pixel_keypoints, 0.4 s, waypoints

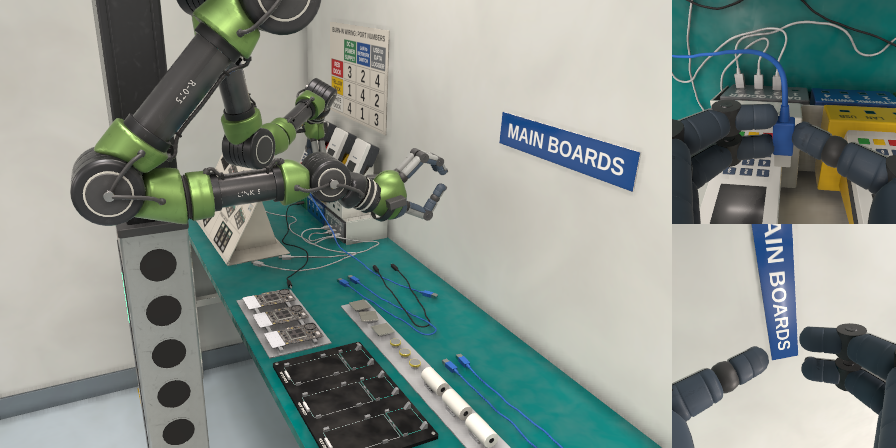R 199 -86 1108, 92 -31 24, -18 -88 -43, 20, tips 0 -19 129, 12 18 131, -12 19 131. L -64 -177 1854, 2 95 32, -34 -30 89, 9, tips 0 13 129, 12 -13 130, -12 -13 130. Base. Camera 1557, 0 -93 -38

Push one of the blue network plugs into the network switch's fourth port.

R548459499609447500606413498t500500500i500500500m500500500 L466356507466413505468415509t500496498i500506497m500503499 B500500500
